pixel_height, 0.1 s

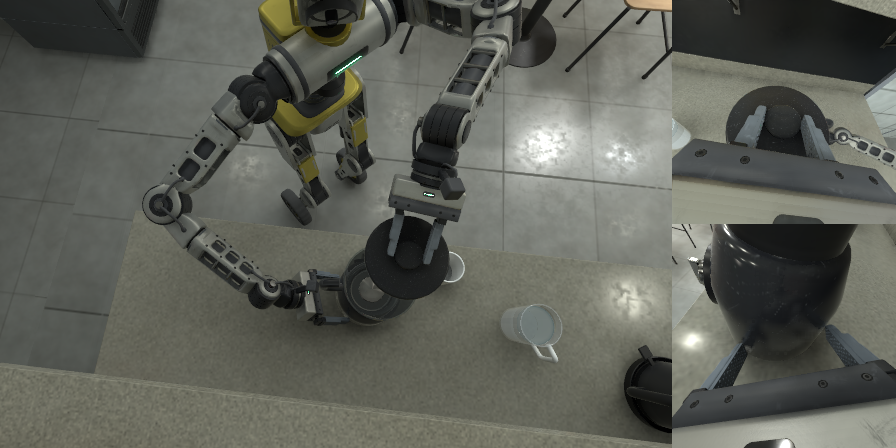R 10 995 54, 81 58 -3, 20 -34 -92, 110. L 127 629 111, -20 53 -83, -97 0 23, 50. Camera 1056, 0 97 25, 100 0 0

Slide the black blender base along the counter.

R337296064501498498500 L408252426500500500490
